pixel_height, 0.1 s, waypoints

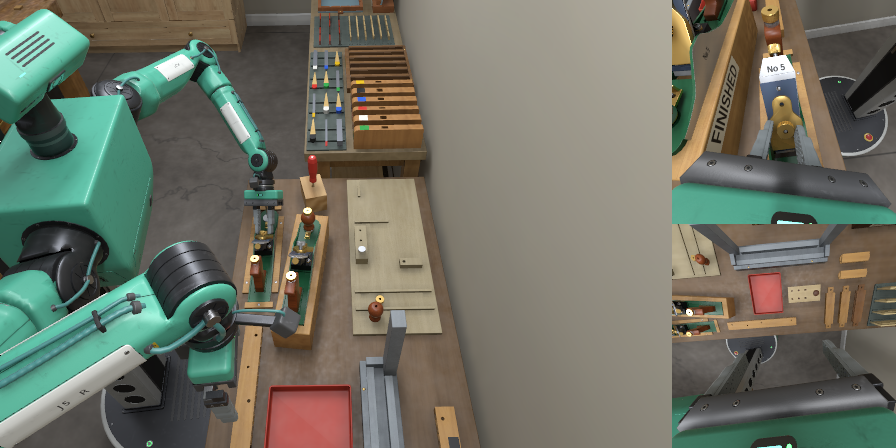R -150 593 251, 0 100 0, 12 0 -99, 110. L -230 1049 887, 0 71 -70, -95 21 22, 32. Base. Camera 1116, -1 76 65, 100 1 0

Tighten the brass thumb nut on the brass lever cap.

R229369523500500500500 L263229067500424574500 B500500500
